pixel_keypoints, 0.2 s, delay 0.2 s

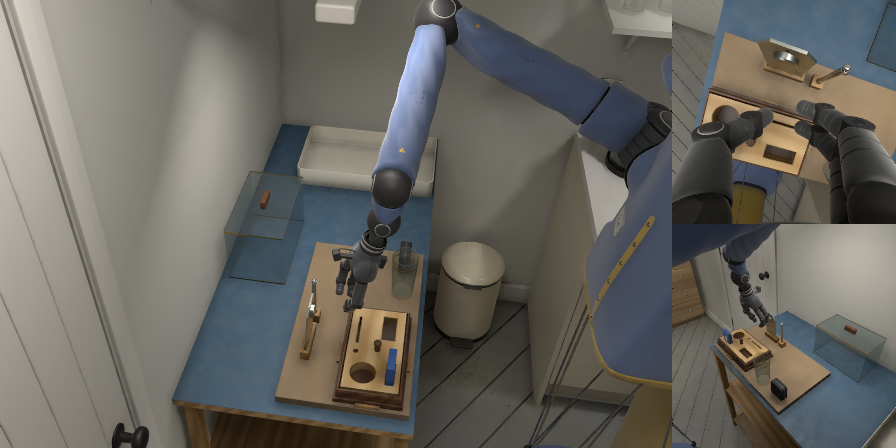R 28 182 1718, -30 72 63, -8 -68 73, 29, tips 0 -26 176, 15 26 178, -15 26 178. Base. Camera 1463, 2 -75 -66

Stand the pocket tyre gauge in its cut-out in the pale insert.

R497525524491585526488569520t500506499i500495499m500495499 B500500500
